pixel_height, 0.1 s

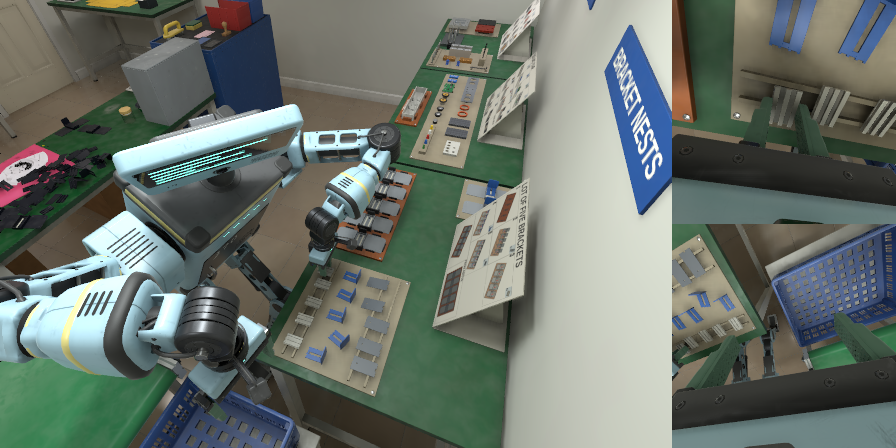R -173 613 212, 0 100 0, -54 0 -84, 110. L -59 899 651, 0 100 0, -38 0 -93, 28. Base. Camera 923, -2 73 68, 100 3 0

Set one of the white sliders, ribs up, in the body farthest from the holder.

R244379311 L328261043500505500497 B500500500
